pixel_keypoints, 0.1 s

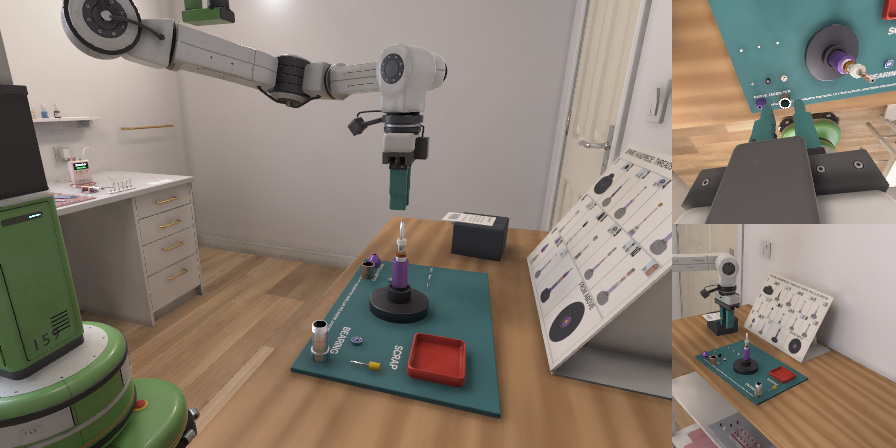R 116 -42 706, 1 95 30, -32 28 -90, 25. Base. Camera 340, 0 -96 -29

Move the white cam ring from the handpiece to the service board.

R567344436566447441561455437 B500500500
